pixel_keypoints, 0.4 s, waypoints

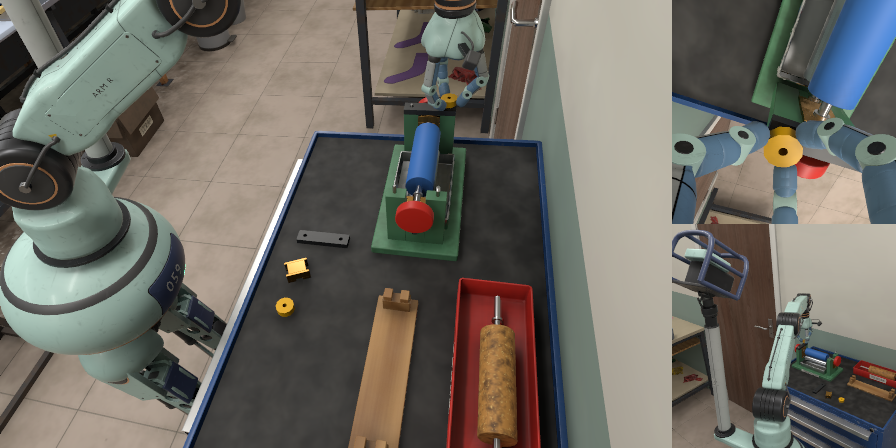R 194 -217 798, 12 67 73, -91 -21 35, 24, tips 0 -20 146, 17 9 146, -18 11 146. Base. Camera 1572, -12 -67 -74

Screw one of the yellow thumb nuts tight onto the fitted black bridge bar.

R616208501614316498609304502t500510496i487494493m513492494 B500500500
